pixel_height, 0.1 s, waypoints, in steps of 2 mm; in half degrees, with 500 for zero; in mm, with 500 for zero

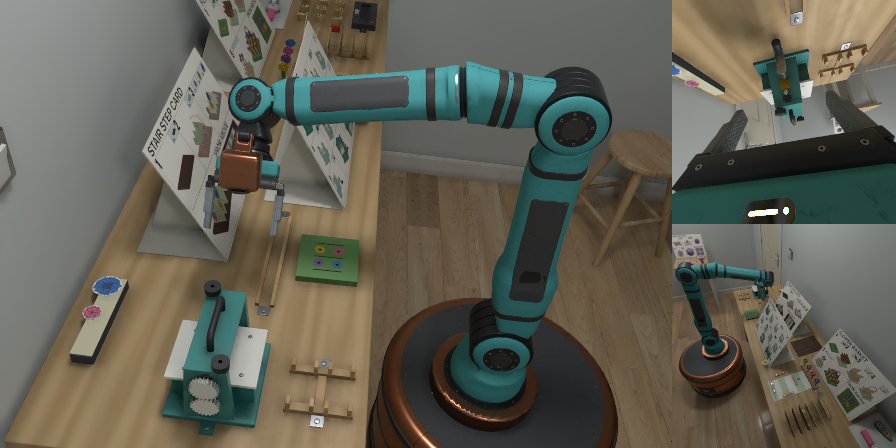R -105 794 874, -6 72 -69, 100 0 -8, 110. Camera 1783, 6 66 75, 100 -9 0

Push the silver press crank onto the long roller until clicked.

done
